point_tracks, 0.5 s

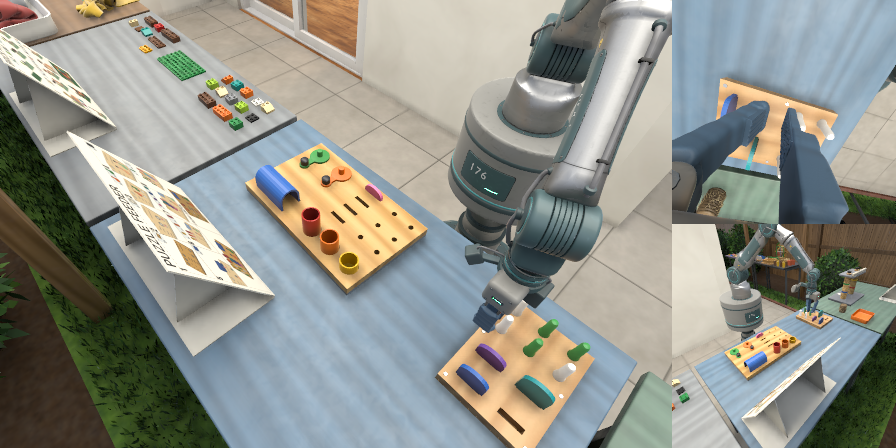R 275 153 667, 1 61 79, 73 -55 41, 20. Base. Camera 729, 1 -63 -78
0: (517.2, 276.1, 0.572)
1: (485.8, 318.0, 0.659)
2: (498.5, 303.3, 0.675)
base: (0.000, 0.000, 0.000)

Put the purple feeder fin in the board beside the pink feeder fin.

0: (531.4, 309.2, 0.568)
1: (498.4, 348.0, 0.653)
2: (510.7, 332.4, 0.670)
